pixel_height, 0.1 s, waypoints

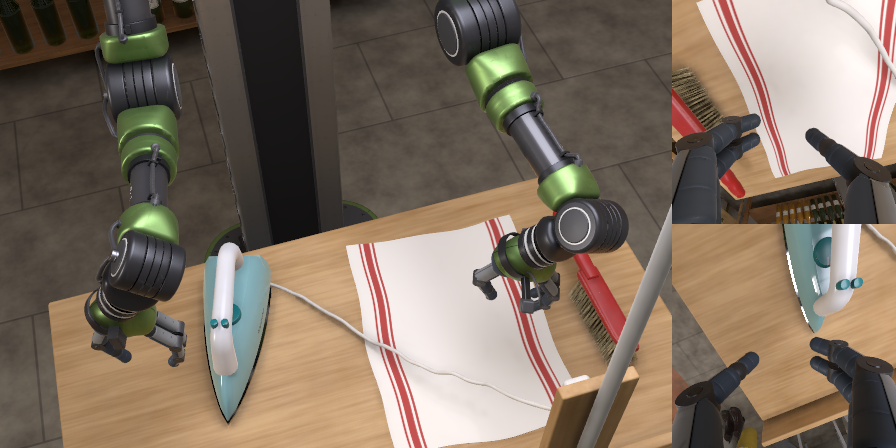R -319 1120 647, 10 99 5, 100 -10 -1, 55, tips 0 -36 145, 12 36 147, -12 36 147. L 217 1180 767, -2 99 12, -99 -4 15, 49, tips 0 32 144, 12 -33 146, -12 -33 146. Camera 1299, -4 79 61, 100 5 0

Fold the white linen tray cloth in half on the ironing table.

R203331192495451500493t500499500i500500501m500500501 L514286131498448494507t500505501i500497501m500497501
